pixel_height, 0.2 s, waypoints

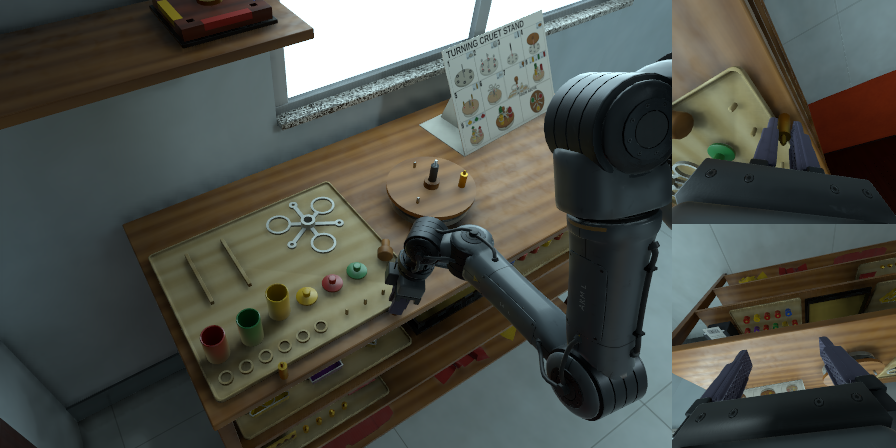R 631 779 767, -23 91 35, -84 0 -54, 94. L 127 889 600, -18 98 1, -8 0 -100, 20. Base. Camera 923, 0 73 68, 100 0 0

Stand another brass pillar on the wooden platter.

L396302034500500500480 B500500500
